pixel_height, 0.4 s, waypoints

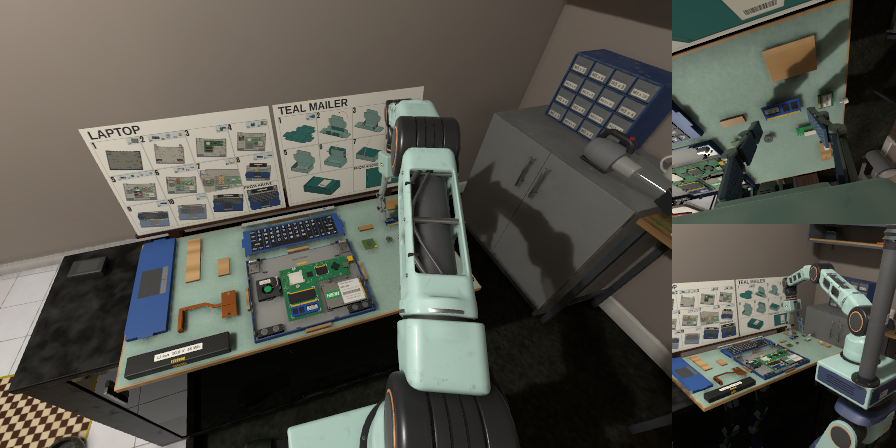R 184 622 651, 8 95 -30, 96 0 27, 80. Base. Camera 686, 0 72 69, 100 0 0

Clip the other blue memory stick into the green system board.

R395215044500500500500
